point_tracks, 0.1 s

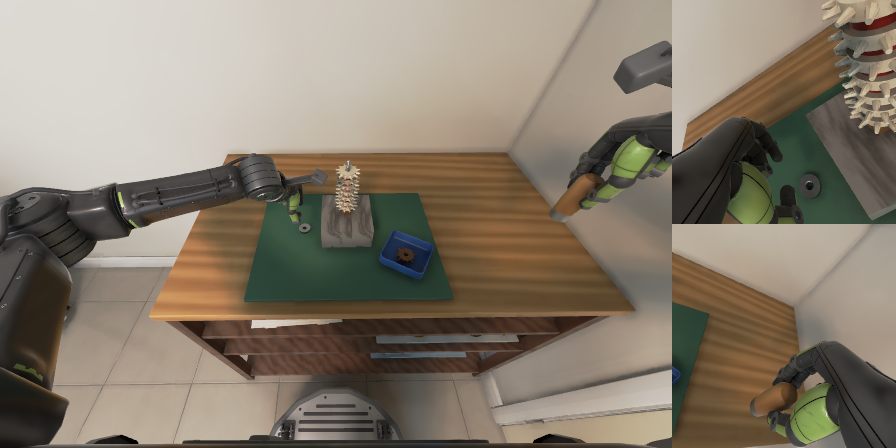R 358 -47 356, -1 66 75, 40 -69 60, 20, tips 14 28 124, 23 65 126, 6 61 124, -10 43 56, -22 42 51. L -94 -31 650, 13 66 74, 0 75 -66, 17, tips 17 -24 106, 17 -68 107, 6 -44 73, -10 -40 65, -22 -39 59. Base. Head 0 49. Camera 1347, 0 -66 -75
0: (671.9, 105.5, 0.265)
1: (588.3, 199.2, 0.344)
2: (582.7, 182.3, 0.368)
3: (0.014, 0.028, 0.124)
4: (0.023, 0.065, 0.126)
5: (0.006, 0.061, 0.124)
6: (-0.010, 0.043, 0.056)
7: (-0.022, 0.042, 0.051)
10: (286.5, 174.1, 0.561)
11: (298.3, 216.1, 0.638)
12: (299.6, 206.0, 0.663)
13: (0.017, -0.024, 0.106)
14: (0.017, -0.068, 0.107)
15: (0.006, -0.044, 0.073)
16: (-0.010, -0.040, 0.065)
17: (-0.022, -0.039, 0.059)
base: (0.000, 0.000, 0.000)
head: (-0.002, 0.849)

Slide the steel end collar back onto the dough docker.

0: (671.7, 105.5, 0.266)
1: (587.1, 195.7, 0.349)
2: (583.7, 185.4, 0.364)
3: (0.018, 0.050, 0.117)
4: (0.021, 0.047, 0.119)
5: (0.006, 0.056, 0.122)
7: (-0.022, 0.042, 0.050)
10: (288.1, 185.1, 0.586)
11: (299.6, 224.5, 0.662)
12: (300.9, 214.1, 0.687)
13: (0.017, -0.024, 0.107)
14: (0.017, -0.070, 0.108)
15: (0.006, -0.044, 0.074)
16: (-0.010, -0.040, 0.066)
17: (-0.022, -0.039, 0.060)
head: (0.000, 0.847)
